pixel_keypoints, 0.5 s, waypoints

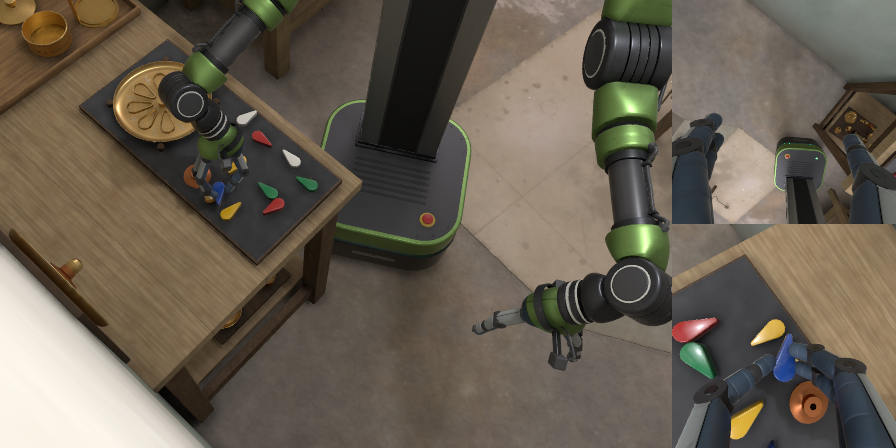R -240 -74 1334, -13 75 65, -93 14 -35, 16, tips 0 -17 144, 12 13 146, -12 18 146. L 301 180 1011, -8 49 87, -98 -22 3, 126, tips 0 75 145, 12 -74 147, -12 -74 147. Base. Camera 1264, 7 -41 -91

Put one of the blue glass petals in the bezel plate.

R350340507365404513359413513t500507497i500496499m500489496 L718627500644654500734684500 B500500500
